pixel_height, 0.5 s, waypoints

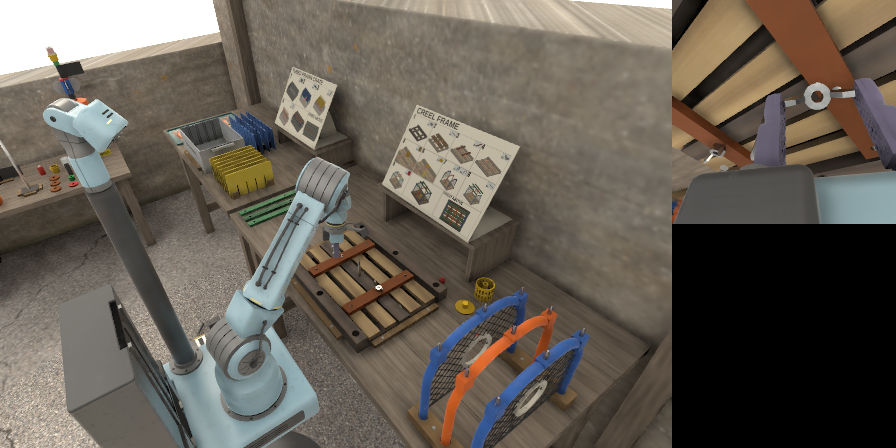R -66 855 991, -7 99 -13, -13 12 98, 49. Base. Camera 950, -5 60 80, 100 8 0

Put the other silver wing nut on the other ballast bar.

R339249100507524534495 B500500500
